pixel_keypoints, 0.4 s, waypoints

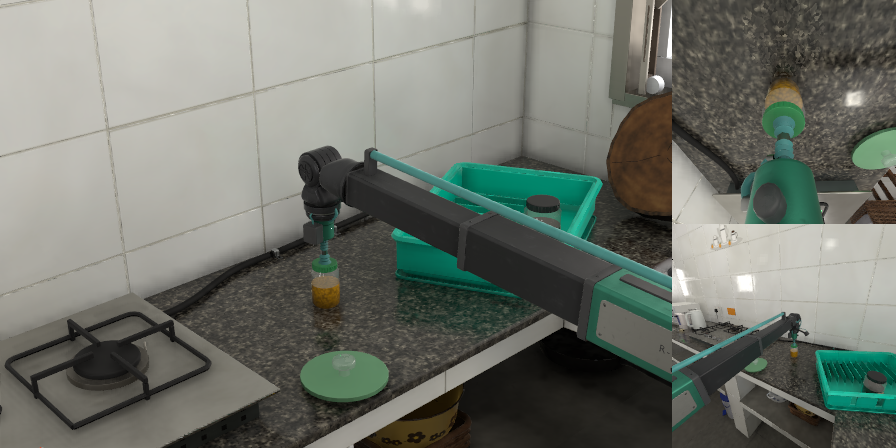R -21 73 1872, 3 92 40, 78 22 -58, 0. Camera 1793, -3 -92 -40

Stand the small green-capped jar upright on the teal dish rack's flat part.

R484422486483509487492513487
